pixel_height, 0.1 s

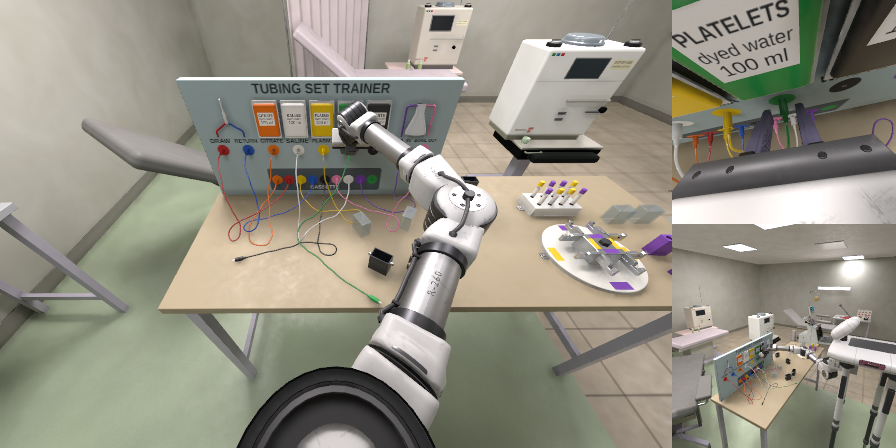R 44 411 766, 0 74 67, 100 0 -1, 32. Base. Head 0 45. Camera 626, 0 71 71, 100 0 0

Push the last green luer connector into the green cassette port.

R353150233495508503500 E501500
